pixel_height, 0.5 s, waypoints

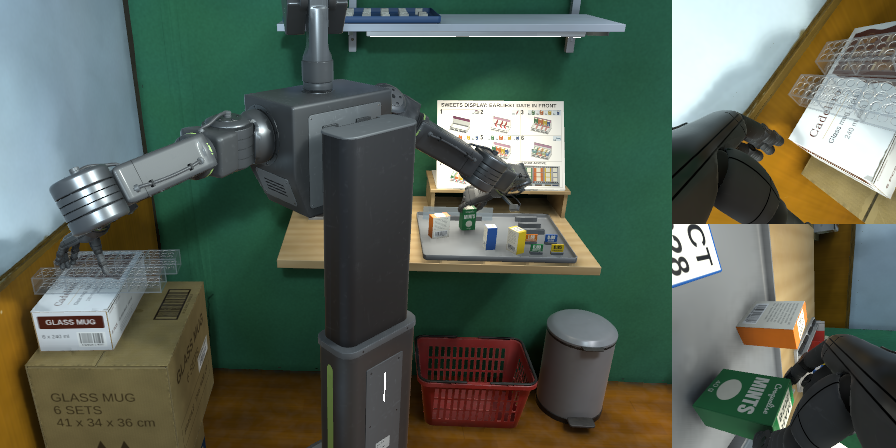R 414 722 1768, -9 74 66, -99 0 -13, 25, tips 13 13 105, 14 64 106, 5 37 53, -8 35 48, -18 34 43. L -553 620 1194, 0 100 0, 92 0 -40, 81, tips 13 10 103, 18 -89 104, 3 -90 105, -11 -90 102, -24 -88 86. Base. Camera 802, 0 40 92, 100 0 0

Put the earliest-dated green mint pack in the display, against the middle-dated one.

R439188130500501500485t501514498i501486498m500500499r499501500l500500500 L087265182 B500500500
